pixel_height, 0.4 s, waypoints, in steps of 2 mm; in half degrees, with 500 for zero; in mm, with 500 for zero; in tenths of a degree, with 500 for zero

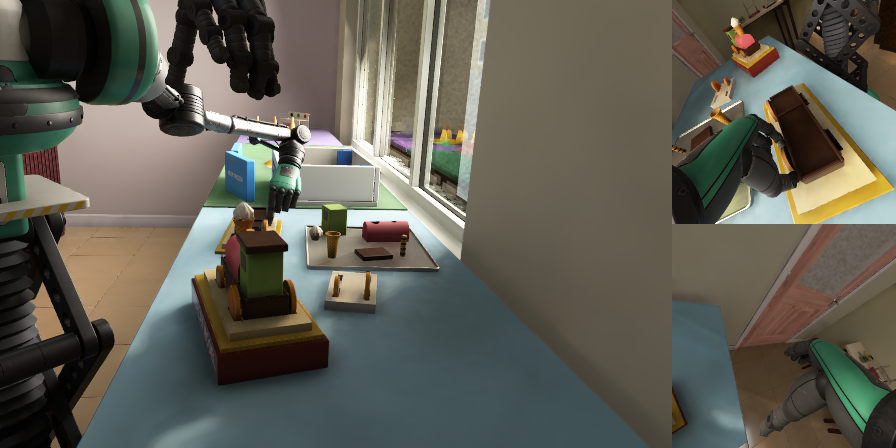R -101 4 460, 0 100 0, 78 0 -62, 96, tips 15 -12 123, 21 106 124, 4 106 125, -13 107 122, -28 104 102. L -147 341 1262, -21 98 -1, -6 0 100, 26, tips 15 -19 124, 15 -74 125, 6 -46 63, -10 -42 56, -22 -42 51. Base. Camera 1198, 1 27 96, 100 -5 0

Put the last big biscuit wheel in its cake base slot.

L270214431500500500516t500512500i500488500m500502507r500502505l500502504 B500500500
